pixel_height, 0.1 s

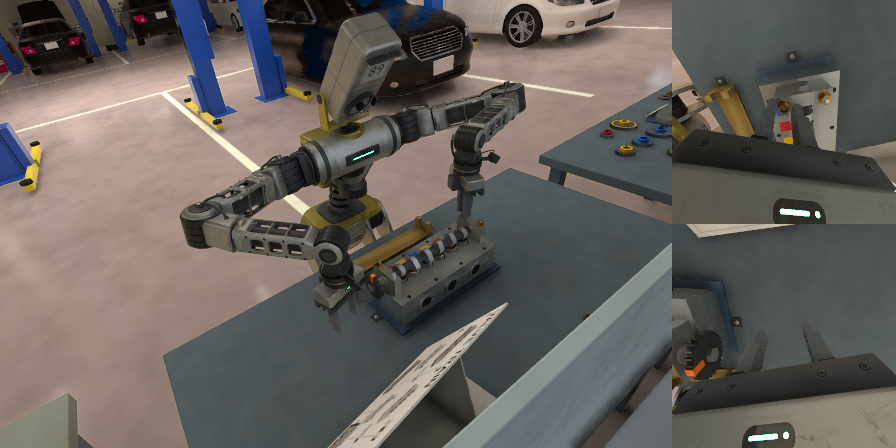R -66 638 542, 0 100 0, -66 0 -75, 50. L 277 596 847, 1 100 0, 15 0 -99, 22. Base. Camera 758, -8 57 82, 99 14 0

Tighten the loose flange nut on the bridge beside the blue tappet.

R344316121500500500500 L463209162500497500478
